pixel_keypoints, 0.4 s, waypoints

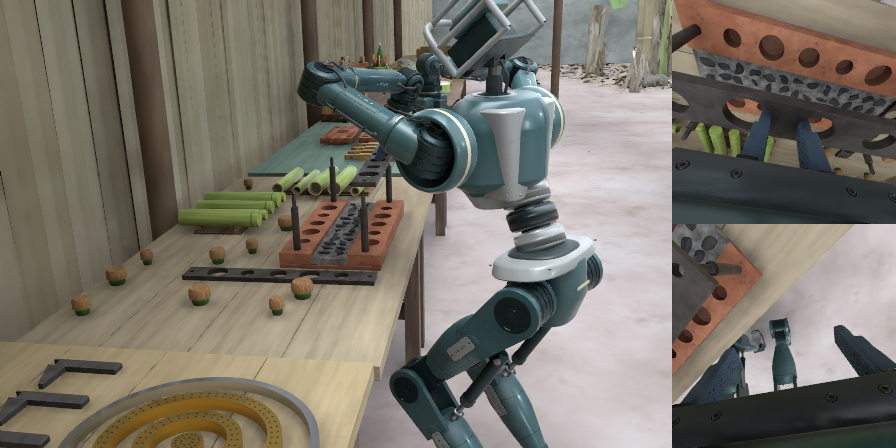R 273 -249 2030, 5 95 30, 67 -25 70, 110. L 119 -184 1872, -33 87 36, -20 31 -93, 29. Base. Camera 1350, -5 -95 -30

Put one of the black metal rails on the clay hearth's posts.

R592309500 L558346505542409511543406497 B500500500
